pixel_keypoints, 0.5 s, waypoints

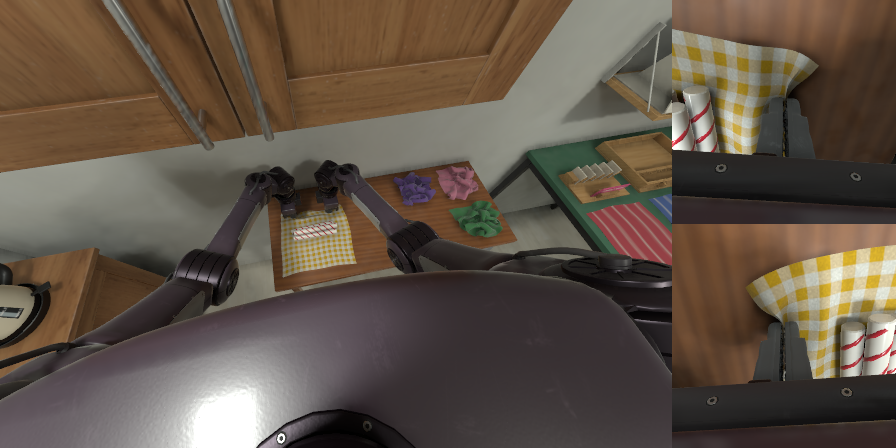R -25 -58 871, 0 45 89, 21 87 -44, 2. L -166 -38 860, 1 45 90, -20 -88 44, 2. Base. Head -12 63. Camera 1528, 0 -45 -89

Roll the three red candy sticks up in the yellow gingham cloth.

R493447449493469459494480452 L449453442455475453455488446 B500499500 E500500
